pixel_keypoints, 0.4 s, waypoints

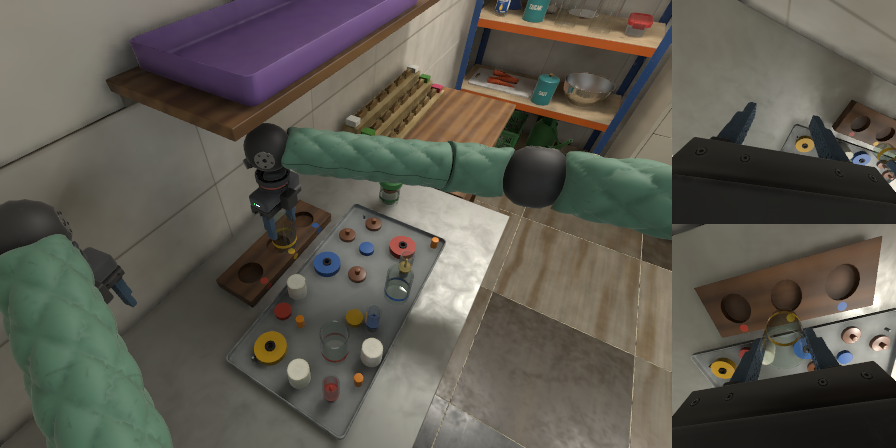R -124 2 811, 1 69 72, 54 -61 58, 57. L -366 157 571, 0 68 73, 38 -68 63, 75. Base. Camera 725, -1 -69 -73

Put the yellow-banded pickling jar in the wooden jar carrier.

R430437549428509549446482541 L232582500 B500500500
